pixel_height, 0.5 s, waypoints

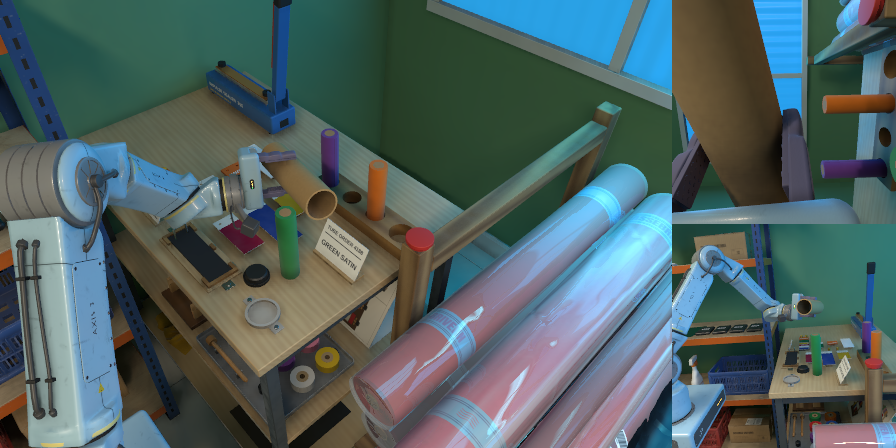R -82 642 763, 97 2 23, 2 98 -21, 54. Base. Camera 917, 0 69 72, 100 0 0

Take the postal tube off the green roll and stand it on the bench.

R297199244561499531492 B500500500
